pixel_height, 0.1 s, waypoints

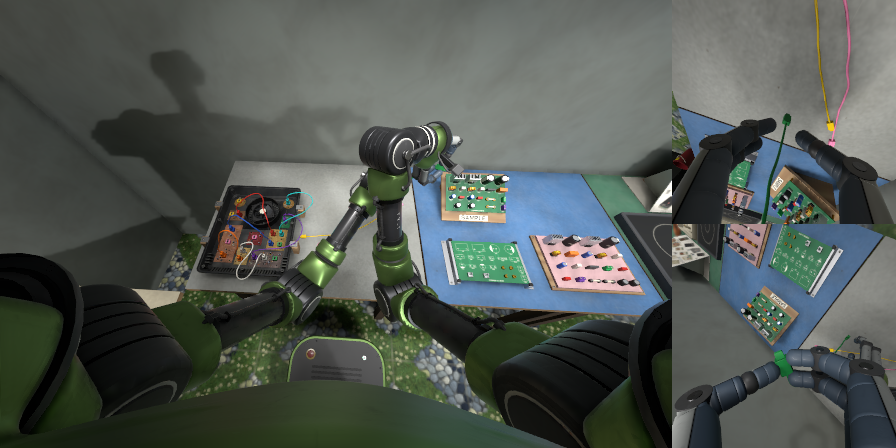R 249 417 413, 52 81 28, -66 59 -46, 6, tips 0 -12 128, 12 11 130, -12 11 130. L 166 683 455, 33 94 -8, -16 14 98, 28, tips 0 21 145, 12 -17 147, -12 -31 146. Base. Camera 802, 0 85 52, 100 1 0

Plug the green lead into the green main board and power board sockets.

R438167385500500499494t500506497i500496498m500495497 L383214119500500499499t500501500i500501499m500500500 B500514500
